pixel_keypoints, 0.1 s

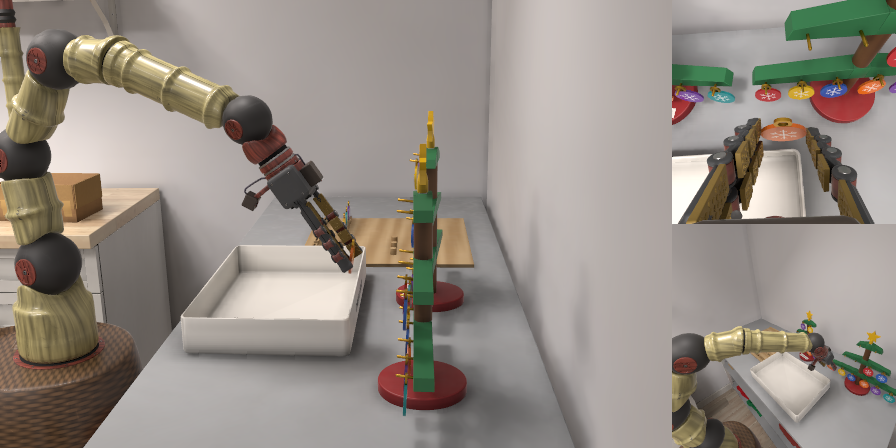R 13 52 1296, 57 81 15, -13 27 -96, 47. Base. Camera 1410, -3 -96 -26

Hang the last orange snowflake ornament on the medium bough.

R472469462516549461511566463
